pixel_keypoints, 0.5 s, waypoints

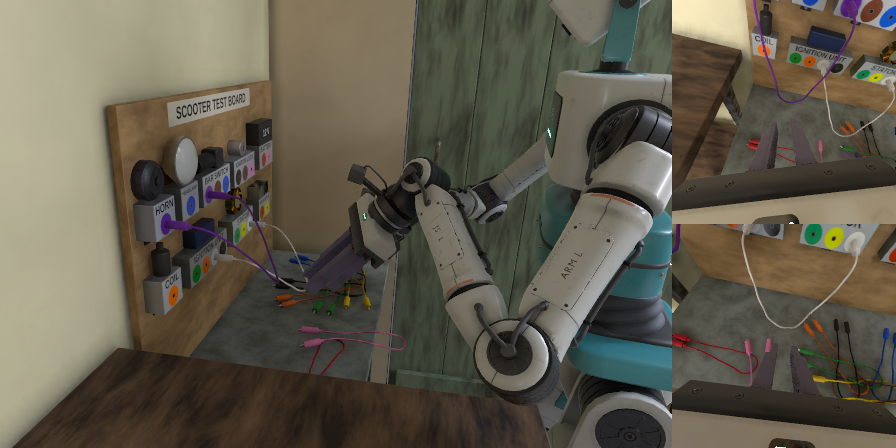R -3 125 1084, -66 68 30, 10 -32 94, 23. L -40 96 864, -68 63 37, -6 -56 83, 23. Base. Camera 1320, 3 -94 -33

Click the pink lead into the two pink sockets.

R518580491480642490482627490 L523530490474582491474607490 B500500500
